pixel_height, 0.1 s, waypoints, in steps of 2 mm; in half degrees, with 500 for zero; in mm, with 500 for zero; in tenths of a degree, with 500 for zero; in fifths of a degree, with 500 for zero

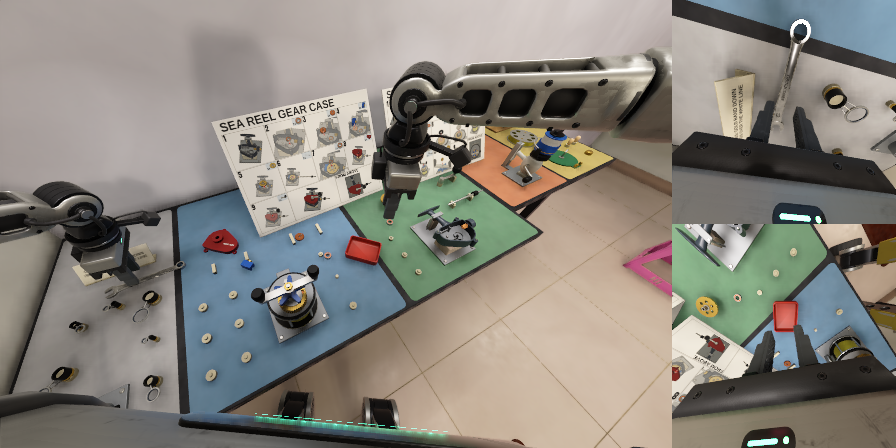R 107 324 317, 0 100 0, -9 0 -100, 28. L -466 464 241, -15 98 -8, 46 0 -89, 28. Base. Head 4 50. Camera 1306, 0 77 64, 100 0 0

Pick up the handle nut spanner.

R388205491500500501500 L131273419499499504500 E498499
